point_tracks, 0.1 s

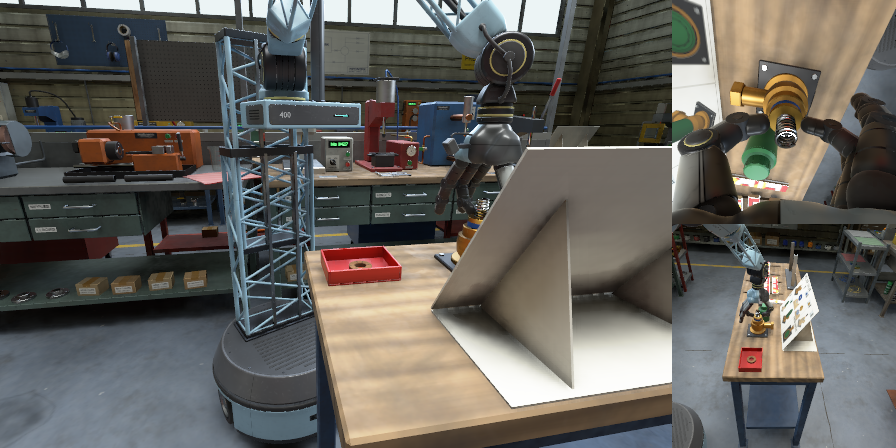R 287 -15 649, 0 96 29, -29 -28 92, 38, tips 0 -30 159, 30 95 176, 0 31 160, -30 95 176. Camera 287, 0 -96 -29
0: (488.5, 153.7, 0.614)
1: (490.8, 219.5, 0.622)
2: (470.4, 211.9, 0.675)
3: (0.000, -0.030, 0.159)
4: (0.030, 0.095, 0.176)
5: (0.000, 0.031, 0.160)
6: (-0.030, 0.095, 0.176)

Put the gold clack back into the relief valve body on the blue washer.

0: (488.5, 153.8, 0.614)
1: (491.7, 219.9, 0.620)
2: (469.7, 211.8, 0.678)
3: (0.000, -0.033, 0.159)
4: (0.030, 0.097, 0.175)
5: (0.000, 0.033, 0.160)
6: (-0.030, 0.097, 0.175)
